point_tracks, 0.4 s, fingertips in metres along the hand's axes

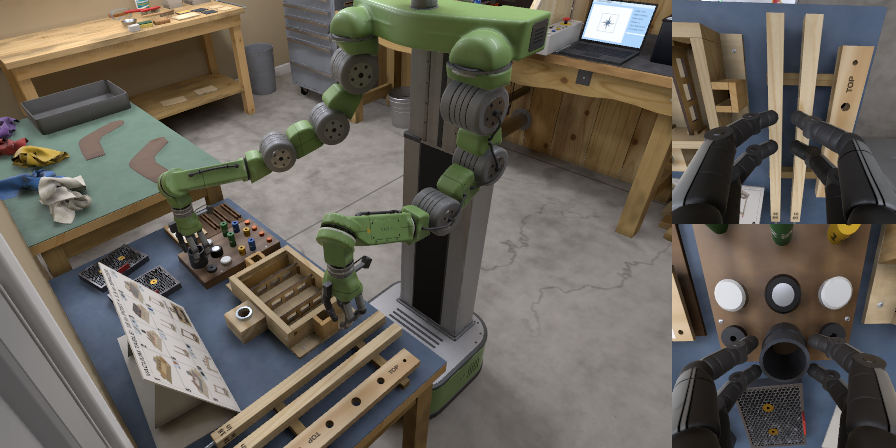R -443 86 1478, 6 80 60, 66 42 -63, 52, tips 18 -34 147, 18 34 147, -18 34 147, -18 -34 147. L 20 221 1118, 6 80 60, 66 42 -63, 12, tips 18 14 147, 18 -14 146, -18 -14 146, -18 14 146. Base. Camera 1663, -6 -80 -60
0: (185.3, 219.7, 1.407)
1: (189.6, 245.2, 1.501)
2: (200.3, 255.4, 1.456)
3 thumb: (0.018, -0.034, 0.147)
4 index: (0.018, 0.034, 0.147)
5 middle: (-0.018, 0.034, 0.147)
6 ring: (-0.018, -0.034, 0.147)
10: (340.7, 278.6, 1.046)
11: (348.0, 318.9, 1.107)
12: (338.9, 311.6, 1.128)
13 thumb: (0.018, 0.014, 0.147)
14 index: (0.018, -0.014, 0.146)
15 middle: (-0.018, -0.014, 0.146)
16 ring: (-0.018, 0.014, 0.146)
base: (0.000, 0.000, 0.000)

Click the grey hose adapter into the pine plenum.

0: (185.3, 219.8, 1.407)
1: (190.5, 246.1, 1.497)
2: (199.5, 254.7, 1.459)
3 thumb: (0.018, -0.025, 0.146)
4 index: (0.018, 0.023, 0.145)
5 middle: (-0.018, 0.023, 0.145)
6 ring: (-0.018, -0.023, 0.145)
10: (340.5, 278.8, 1.046)
11: (347.9, 319.1, 1.107)
12: (338.8, 311.7, 1.128)
14 index: (0.018, -0.014, 0.147)
15 middle: (-0.018, -0.014, 0.147)
16 ring: (-0.018, 0.014, 0.147)
